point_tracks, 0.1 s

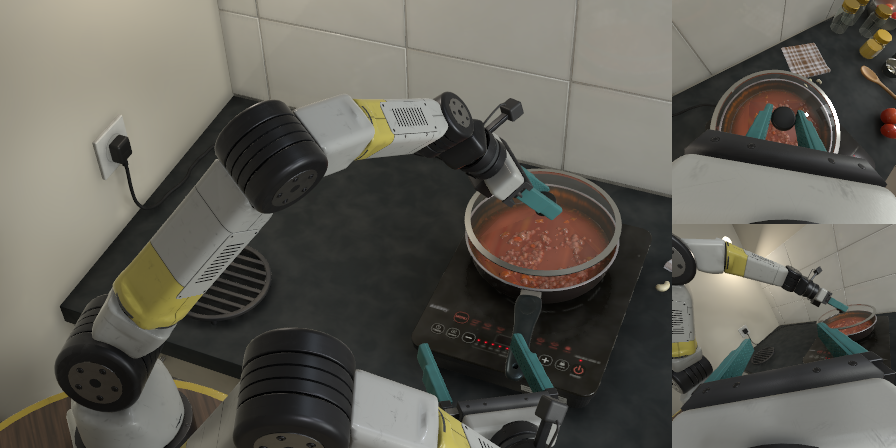R 167 156 1369, -23 -61 76, 97 -8 24, 110. L 324 -37 1734, 69 39 61, 26 65 -71, 39. Camera 2240, -7 -72 -69
0: (505.6, 423.9, 1.278)
1: (420.8, 356.5, 1.354)
2: (520.8, 345.4, 1.384)
10: (498.0, 166.4, 1.661)
11: (551.8, 211.6, 1.713)
12: (537.0, 187.3, 1.755)

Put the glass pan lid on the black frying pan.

0: (506.0, 423.9, 1.278)
1: (421.2, 356.5, 1.354)
2: (521.1, 345.4, 1.385)
10: (497.8, 176.2, 1.672)
11: (550.1, 218.6, 1.728)
12: (537.8, 198.3, 1.763)
